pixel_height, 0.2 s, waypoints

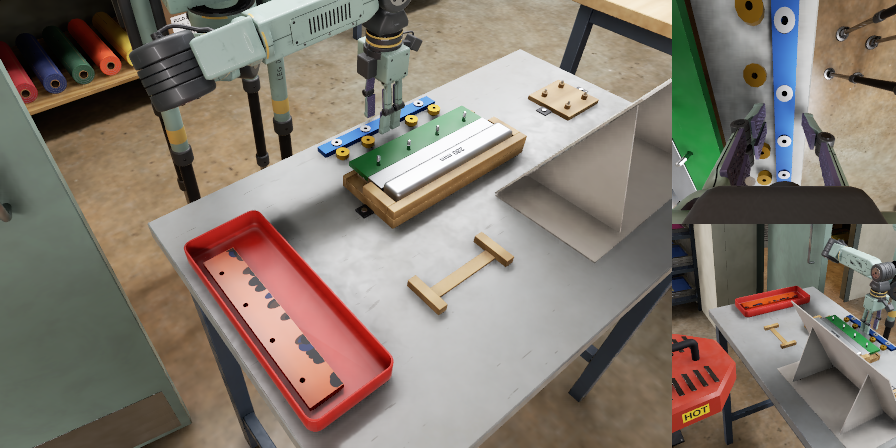R 76 573 833, 0 100 0, -60 0 80, 46. Base. Camera 603, -1 73 69, 100 1 0

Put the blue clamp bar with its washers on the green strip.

R378118021500500500490 B499500500
